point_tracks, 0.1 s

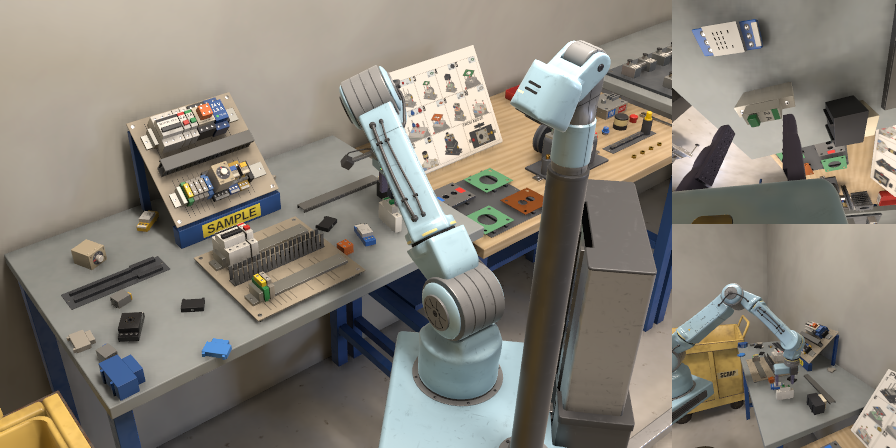R 116 -86 1927, 3 83 55, -44 -49 75, 59. Base. Camera 1089, -3 -83 -55
0: (384.1, 142.3, 1.860)
1: (392.1, 194.7, 1.897)
2: (375.8, 179.7, 1.956)
base: (0.000, 0.000, 0.000)

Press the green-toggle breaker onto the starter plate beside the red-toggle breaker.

0: (384.1, 142.4, 1.860)
1: (392.1, 194.7, 1.897)
2: (375.9, 179.7, 1.956)
